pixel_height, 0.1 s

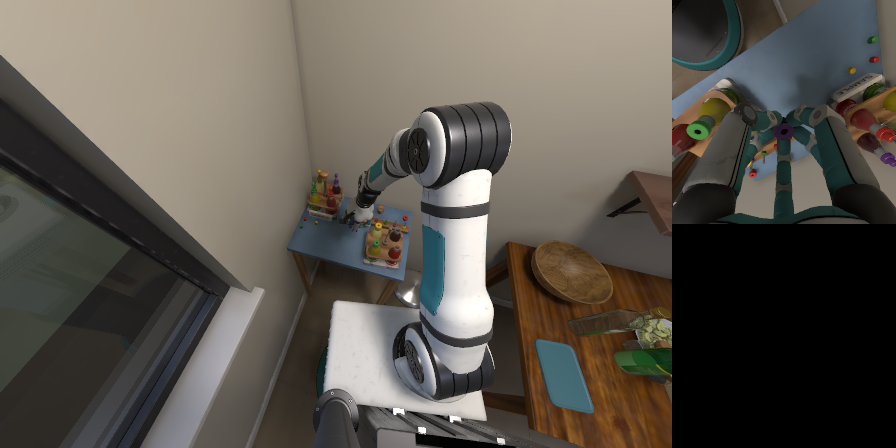R 77 765 511, -14 99 7, 18 -4 98, 20, tips 0 -18 145, 17 -5 145, 11 15 145, -11 15 145, -17 -6 145. Base. Camera 945, 0 83 55, 100 0 0

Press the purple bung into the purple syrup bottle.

R367218208499504498485t500512493i484504491m489486490r510486490l517507490 B500500500
